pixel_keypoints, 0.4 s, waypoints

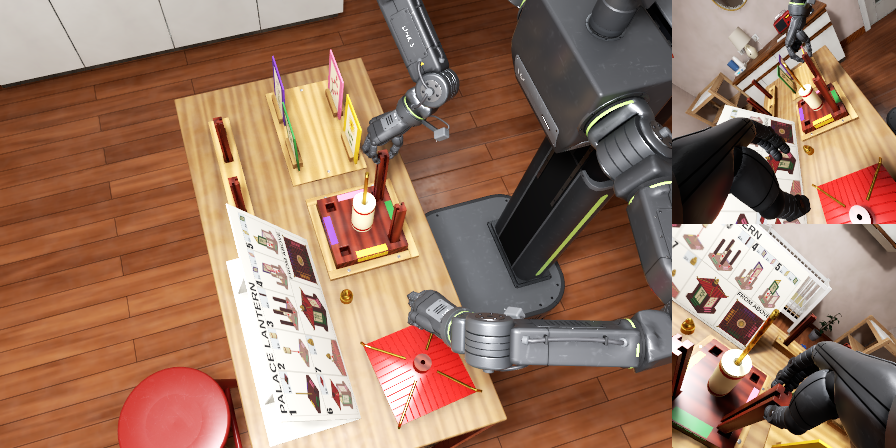R 97 -144 1282, -2 49 87, -98 18 -12, 16, tips 14 22 104, 20 50 105, 5 52 105, -8 36 47, -18 35 42. L 165 166 1048, -1 44 90, 61 71 -34, 49, tips 13 -8 104, 20 -71 106, 5 -70 105, -8 -34 56, -18 -33 50. Base. Camera 1296, 1 -44 -90

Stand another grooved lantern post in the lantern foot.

R549353517549404515540407516t501509498i499493498m500498499r500500500l500500500 L605608500608666499579617501t500500500i500500500m500501500r500500500l500500500 B500500500
